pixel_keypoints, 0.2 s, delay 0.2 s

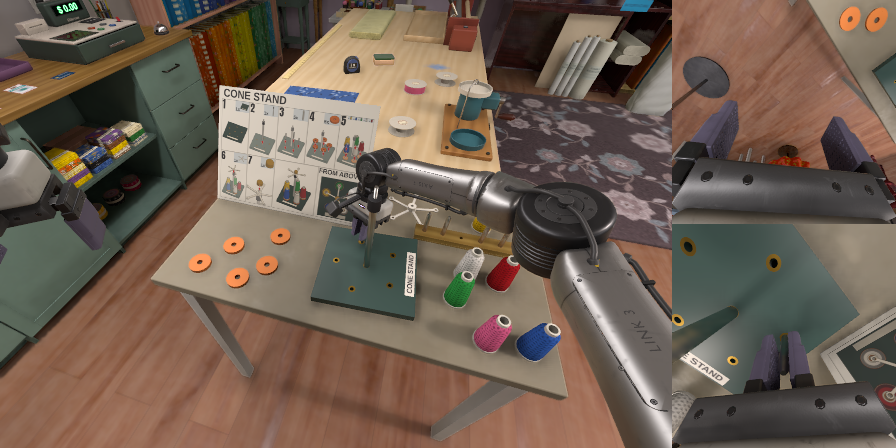R 63 17 722, -15 77 62, -69 -53 49, 13. L -340 23 344, 0 68 73, 94 -25 23, 94. Base. Head -20 47. Camera 603, 0 -68 -73

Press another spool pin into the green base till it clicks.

R536446498532516494518501502 B500500500 E501500
